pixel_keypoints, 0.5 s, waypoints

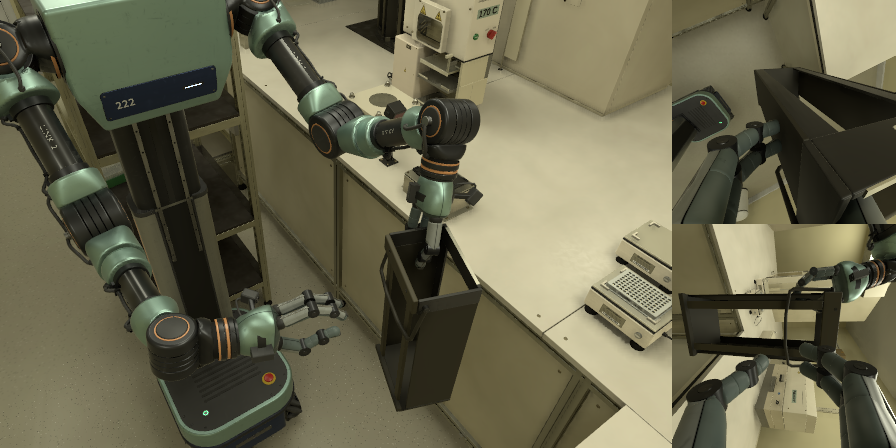R -5 150 786, 95 -9 31, 13 -78 -61, 33, tips 0 -26 145, 12 25 147, -12 25 147. L 142 58 865, -12 91 39, 14 41 -90, 0, tips 0 7 145, 12 -11 147, -12 -8 146. Camera 1008, 0 -75 -67

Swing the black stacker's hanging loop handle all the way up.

R420660505496656499499621492t500500500i500500500m500500500 L584456478572561477570552478t500478487i500522489m500517492
